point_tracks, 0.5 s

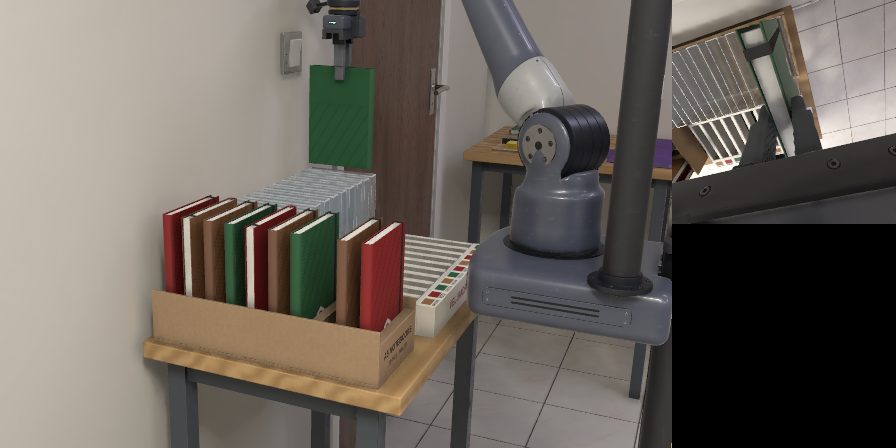R 13 -317 1747, -2 96 27, 41 -24 88, 17. Base. Camera 564, 2 -96 -28
0: (342.6, 14.2, 1.714)
1: (337.9, 73.5, 1.731)
2: (344.8, 72.1, 1.764)
base: (0.000, 0.000, 0.000)

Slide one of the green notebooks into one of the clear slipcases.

0: (344.1, 20.7, 1.718)
1: (339.7, 79.8, 1.737)
2: (345.9, 78.4, 1.765)
